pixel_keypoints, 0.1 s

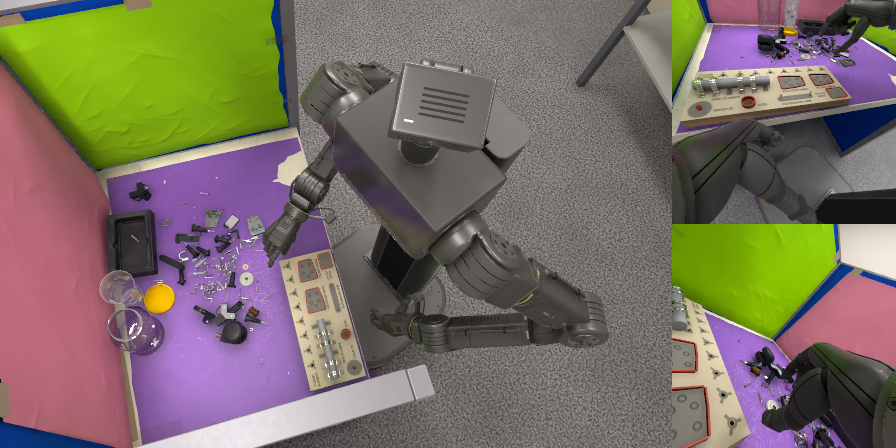R -147 85 1354, -28 68 67, -51 49 -71, 30, tips 13 10 105, 13 69 106, 5 37 62, -8 34 55, -18 33 50. L 140 205 1368, 5 -37 93, 89 -40 -21, 81, tips 13 10 103, 18 -89 104, 3 -90 105, -11 -90 102, -24 -88 86. Base. Camera 1385, 4 -36 -93

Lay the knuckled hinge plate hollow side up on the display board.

R431468523439509524420522531t500500500i500500500m500500500r500500500l500500500 L556657500 B500500500
